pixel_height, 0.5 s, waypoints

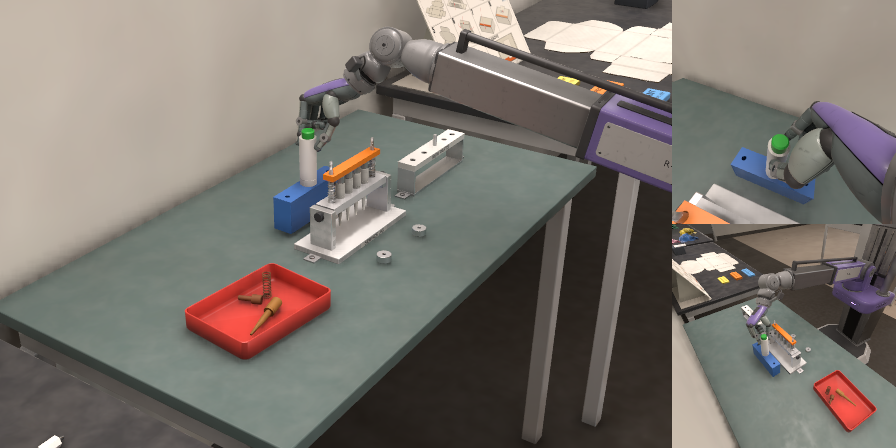R -53 665 1595, -26 89 -38, -82 0 57, 10, tips 15 25 122, 15 66 123, 6 34 82, -9 30 75, -17 31 65. Base. Camera 824, 0 47 89, 100 0 0

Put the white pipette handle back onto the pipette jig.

R316092258499500500490t502518495i503483496m501498492r500498493l501499493 B500500500
